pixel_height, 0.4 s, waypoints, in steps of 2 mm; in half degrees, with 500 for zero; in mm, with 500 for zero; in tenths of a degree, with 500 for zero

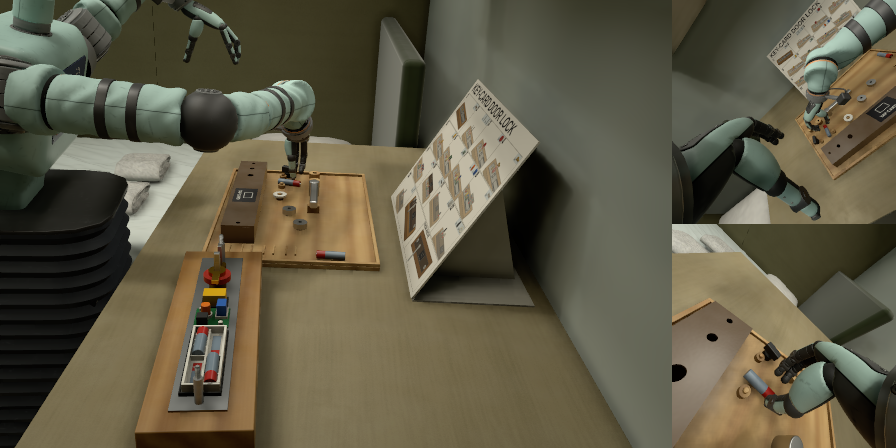R -63 464 1283, -1 100 0, 22 0 98, 25, tips 12 20 104, 20 58 105, 6 58 106. L -247 243 1331, 0 100 0, -99 0 -12, 81, tips 13 10 103, 18 -89 104, 3 -90 105. Base. Camera 1327, 2 41 91, 100 -5 0

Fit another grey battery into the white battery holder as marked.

R295180420501501499500t500500500i500500500m500500500 L210058542500500500500 B500500500
